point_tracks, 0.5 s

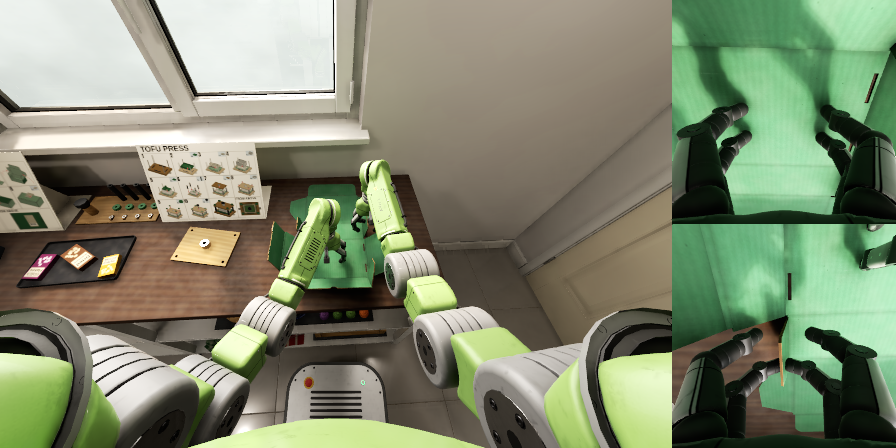R 114 5 882, 0 59 81, -100 1 -1, 46, tips 19 -31 147, 18 31 147, -18 7 139, -18 -7 140. L -31 117 848, 0 58 81, -100 2 -1, 80, tips 19 48 147, 18 -48 147, -18 -47 147, -18 48 147. Base. Head 0 54. Camera 772, 0 -59 -81
0: (369.0, 203.4, 0.785)
1: (374.0, 224.2, 0.883)
2: (356.4, 224.4, 0.882)
3: (0.019, -0.031, 0.147)
4: (0.018, 0.031, 0.147)
5: (-0.018, 0.007, 0.139)
6: (-0.018, -0.007, 0.140)
10: (325.1, 237.6, 0.750)
11: (312.6, 255.4, 0.847)
12: (340.1, 254.8, 0.848)
13: (0.019, 0.048, 0.147)
14: (0.018, -0.048, 0.147)
15: (-0.018, -0.047, 0.147)
16: (-0.018, 0.048, 0.147)
base: (0.000, 0.000, 0.000)
head: (-0.001, 0.943)

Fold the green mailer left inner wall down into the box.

0: (365.7, 205.8, 0.770)
1: (371.0, 226.6, 0.867)
2: (353.4, 227.1, 0.866)
5: (-0.018, -0.009, 0.131)
6: (-0.018, 0.008, 0.131)
10: (324.8, 240.4, 0.762)
11: (312.9, 257.9, 0.858)
12: (339.2, 257.5, 0.859)
13: (0.019, 0.048, 0.146)
14: (0.018, -0.044, 0.148)
16: (-0.018, 0.037, 0.148)
